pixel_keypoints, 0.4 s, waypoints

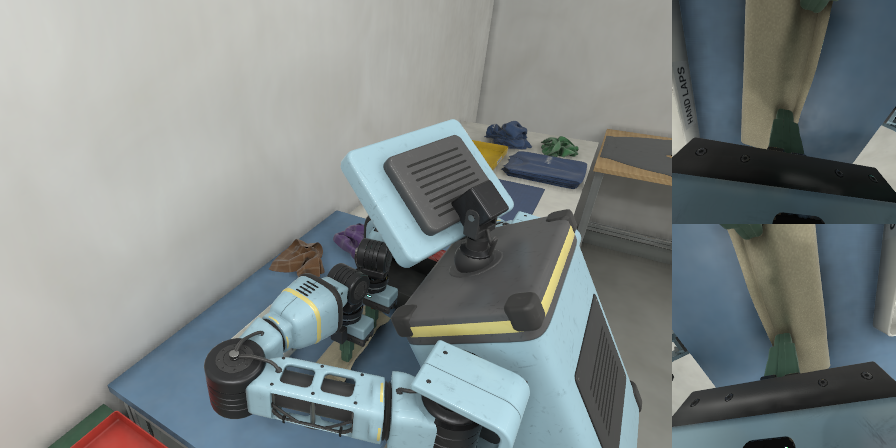R 90 253 1132, 0 87 49, -84 -27 48, 0. L 25 306 1043, 1 87 50, 84 27 -47, 0. Base. Camera 821, -1 -86 -50

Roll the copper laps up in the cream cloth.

R532588506535648504526642507 L506632507510694505501687508
